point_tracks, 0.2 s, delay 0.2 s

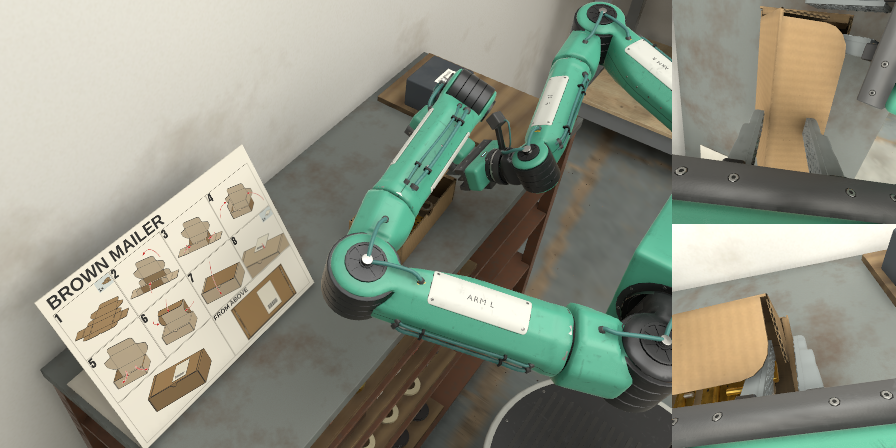R 210 -122 1435, -72 -10 69, 61 -58 54, 20. L 155 -103 1335, -27 49 83, 75 65 -13, 40. Base. Camera 1891, 0 -68 -74
0: (492.4, 164.5, 1.352)
1: (434.8, 167.4, 1.424)
2: (445.4, 156.6, 1.446)
10: (444.3, 128.8, 1.236)
11: (430.8, 177.7, 1.331)
12: (406.1, 157.0, 1.339)
base: (0.000, 0.000, 0.000)

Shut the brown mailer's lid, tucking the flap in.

0: (505.2, 123.0, 1.316)
1: (457.2, 156.7, 1.399)
2: (472.3, 140.7, 1.432)
10: (443.4, 129.7, 1.236)
11: (429.9, 178.4, 1.332)
12: (405.2, 157.7, 1.340)
